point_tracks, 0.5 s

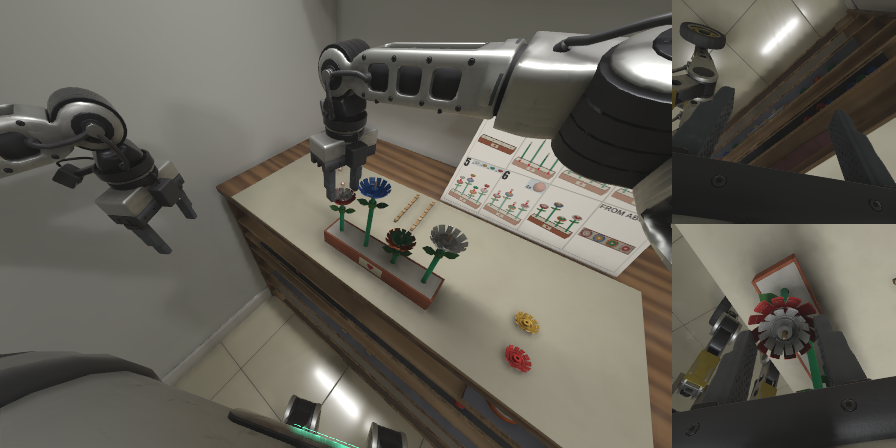R 14 -71 461, 0 68 74, 82 -42 39, 48. L -307 11 432, 0 67 74, 10 -74 67, 78. Base. Camera 467, 0 -68 -74
0: (343.5, 131.5, 0.373)
1: (328.0, 194.6, 0.448)
2: (354.8, 182.7, 0.474)
10: (134.9, 177.4, 0.344)
11: (189.6, 210.8, 0.465)
12: (160.0, 249.3, 0.399)
base: (0.000, 0.000, 0.000)

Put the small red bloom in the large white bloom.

0: (345.8, 82.4, 0.319)
1: (327.7, 163.5, 0.394)
2: (357.9, 152.0, 0.420)
